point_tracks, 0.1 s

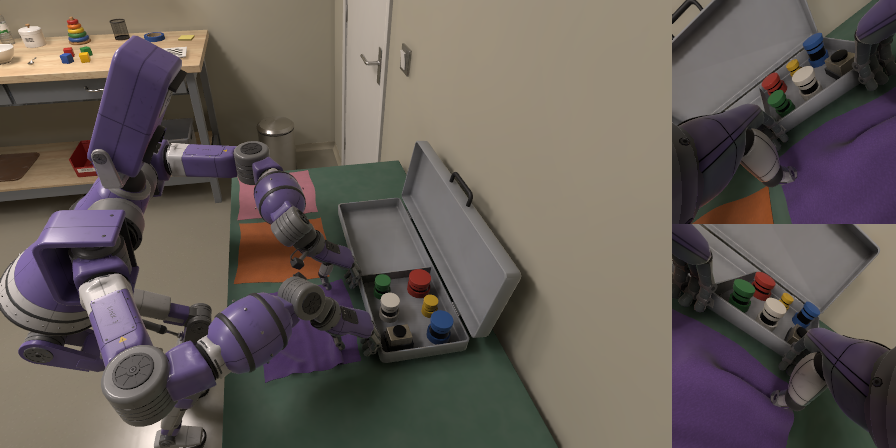R 38 265 916, 1 77 64, 99 -11 12, 35, tips 15 22 124, 21 72 125, 4 71 125, -13 72 121. L 7 153 1046, 0 77 64, -98 11 -13, 40, tips 15 -22 124, 22 -81 126, 4 -74 125, -12 -73 122. Base. Camera 1613, 0 -77 -64
0: (353.1, 308.2, 0.838)
1: (339.9, 344.3, 0.912)
2: (364.1, 340.7, 0.919)
3: (0.015, 0.022, 0.124)
4: (0.021, 0.072, 0.125)
5: (0.004, 0.071, 0.125)
6: (-0.013, 0.072, 0.121)
10: (337.7, 249.1, 0.969)
11: (325.8, 285.1, 1.042)
12: (349.3, 282.0, 1.050)
13: (0.015, -0.022, 0.124)
14: (0.022, -0.081, 0.126)
15: (0.004, -0.074, 0.125)
16: (-0.012, -0.073, 0.122)
base: (0.000, 0.000, 0.000)

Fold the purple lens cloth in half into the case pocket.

0: (351.4, 303.7, 0.829)
1: (335.6, 340.9, 0.902)
2: (364.1, 336.7, 0.910)
3: (0.015, 0.021, 0.124)
4: (0.021, 0.073, 0.125)
5: (0.004, 0.086, 0.125)
6: (-0.013, 0.073, 0.121)
10: (332.7, 245.1, 0.959)
11: (320.5, 281.8, 1.032)
12: (344.7, 278.6, 1.040)
13: (0.015, -0.021, 0.124)
14: (0.021, -0.074, 0.126)
15: (0.004, -0.079, 0.125)
16: (-0.012, -0.074, 0.122)
